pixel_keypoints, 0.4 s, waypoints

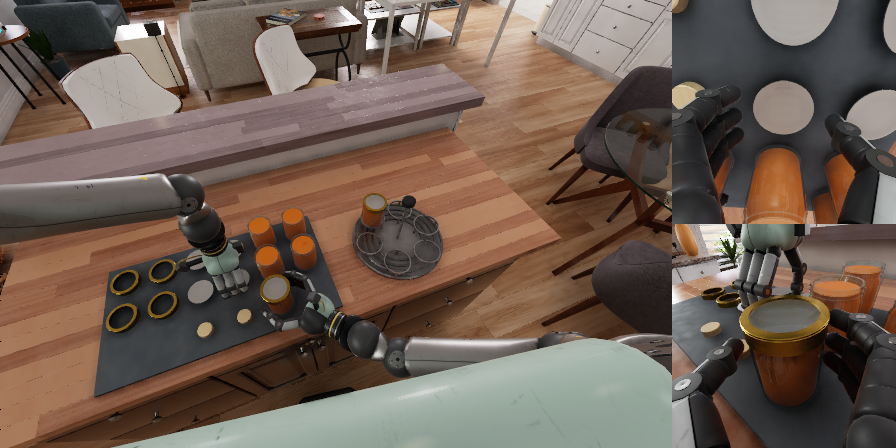R -140 178 690, -87 -30 39, 48 -71 52, 78, tips 0 -48 145, 23 47 146, 0 47 146, -23 47 147. L -275 138 747, -1 60 80, -36 -75 56, 78, tips 0 49 145, 23 -47 147, 0 -48 147, -23 -47 147. Base. Camera 739, 0 -59 -80

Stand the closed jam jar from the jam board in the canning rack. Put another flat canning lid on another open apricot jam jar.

R484637499430633497455581503t500500500i500500501m500500500r500500500 L384542504396554500401598506t500499500i500501500m500502500r500502500 B500501500
